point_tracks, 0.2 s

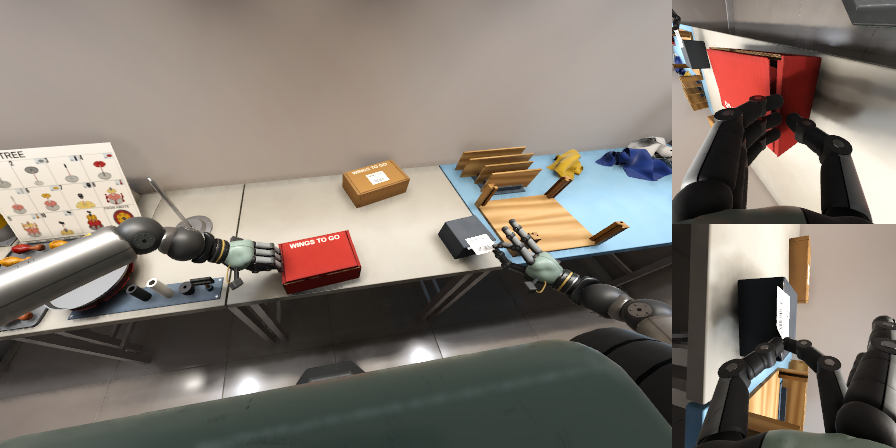R 491 75 681, -58 -45 68, -16 -76 -63, 0, tips 0 -8 144, 23 96 134, 0 4 145, -23 93 137. L -177 116 653, 69 31 65, -69 56 46, 4, tips 0 12 145, 23 -10 146, 0 -10 147, -23 -10 146. Base. Head -9 52. Camera 666, 0 -62 -78
0: (544.5, 271.1, 0.599)
1: (495.6, 249.9, 0.688)
2: (497.5, 245.4, 0.675)
3: (0.000, -0.008, 0.144)
4: (0.023, 0.096, 0.134)
5: (0.000, 0.004, 0.145)
6: (-0.023, 0.093, 0.137)
10: (233.7, 253.8, 0.574)
11: (272.0, 264.9, 0.658)
12: (276.6, 260.9, 0.647)
13: (0.000, 0.012, 0.145)
14: (0.023, -0.010, 0.146)
15: (0.000, -0.010, 0.147)
16: (-0.023, -0.010, 0.146)
base: (0.000, 0.000, 0.000)
head: (-0.150, 0.901)

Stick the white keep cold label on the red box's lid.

0: (544.7, 270.0, 0.598)
1: (495.7, 248.8, 0.687)
2: (497.6, 244.3, 0.674)
3: (0.000, 0.013, 0.131)
4: (0.023, 0.089, 0.139)
5: (0.000, -0.028, 0.124)
6: (-0.023, 0.090, 0.139)
10: (234.5, 254.8, 0.578)
11: (272.4, 265.7, 0.662)
12: (276.7, 262.1, 0.652)
13: (0.000, 0.011, 0.145)
14: (0.023, -0.004, 0.145)
15: (0.000, -0.009, 0.147)
head: (-0.148, 0.902)
